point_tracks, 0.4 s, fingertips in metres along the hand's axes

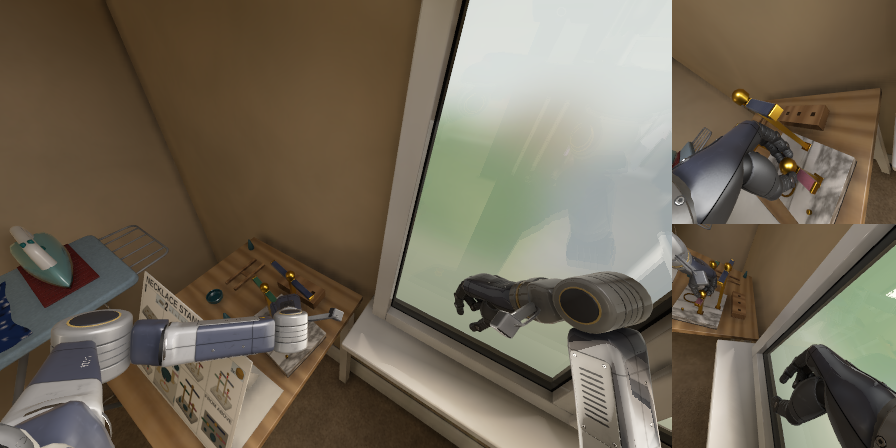R 269 191 525, 0 77 63, -35 -59 72, 11, tips 15 29 124, 15 65 125, 6 43 74, -10 40 66, -22 39 60. L -116 271 718, -6 71 70, 26 69 -68, 18, tips 16 -29 124, 24 -62 125, 6 -63 126, -10 -41 57, -22 -41 52. Base. Head 4 39. Camera 1544, 0 -77 -63
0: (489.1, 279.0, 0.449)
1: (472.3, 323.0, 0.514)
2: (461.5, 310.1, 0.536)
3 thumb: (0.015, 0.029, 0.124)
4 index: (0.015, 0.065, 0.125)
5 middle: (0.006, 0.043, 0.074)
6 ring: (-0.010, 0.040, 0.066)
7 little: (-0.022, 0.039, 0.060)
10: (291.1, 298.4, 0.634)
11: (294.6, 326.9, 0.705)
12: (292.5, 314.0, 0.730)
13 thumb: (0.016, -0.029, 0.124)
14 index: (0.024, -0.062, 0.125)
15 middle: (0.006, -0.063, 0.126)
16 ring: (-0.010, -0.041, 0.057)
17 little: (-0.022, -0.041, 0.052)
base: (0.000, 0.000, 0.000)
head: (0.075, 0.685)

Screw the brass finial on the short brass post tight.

0: (488.8, 278.9, 0.449)
1: (472.1, 322.9, 0.514)
2: (461.3, 310.1, 0.536)
4 index: (0.016, 0.065, 0.125)
7 little: (-0.021, 0.039, 0.059)
10: (286.8, 299.6, 0.631)
11: (291.0, 324.1, 0.710)
12: (295.7, 316.9, 0.724)
13 thumb: (0.016, -0.044, 0.120)
14 index: (0.023, -0.056, 0.123)
15 middle: (0.006, -0.055, 0.122)
16 ring: (-0.010, -0.042, 0.056)
17 little: (-0.021, -0.042, 0.051)
